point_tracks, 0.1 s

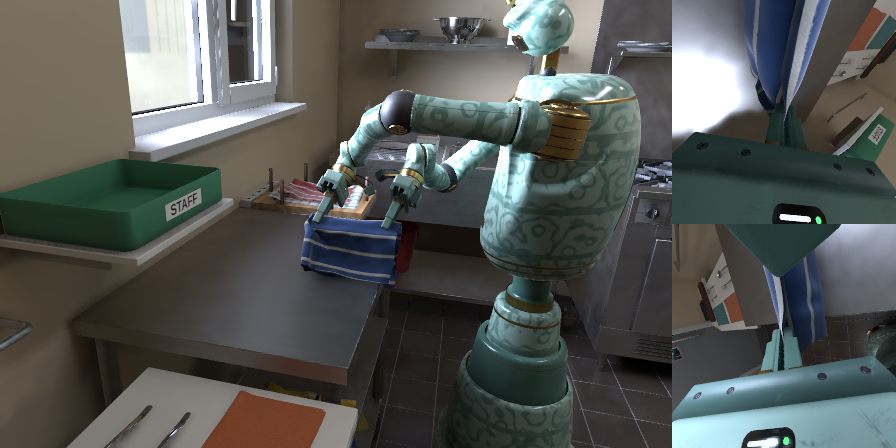R 127 5 1205, -46 84 -28, 17 39 90, 4. L -45 -11 1243, -45 85 -28, -16 -39 -91, 4. Base. Camera 1413, 3 -94 -34
0: (405.8, 185.4, 1.239)
1: (385.5, 223.0, 1.194)
2: (386.2, 226.7, 1.215)
10: (338.3, 180.3, 1.277)
11: (316.5, 216.8, 1.232)
12: (318.3, 220.4, 1.254)
base: (0.000, 0.000, 0.000)

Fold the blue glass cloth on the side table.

0: (406.0, 188.6, 1.254)
1: (386.0, 226.1, 1.210)
2: (386.6, 229.3, 1.229)
10: (339.4, 183.3, 1.292)
11: (317.8, 219.6, 1.249)
12: (319.4, 222.8, 1.268)
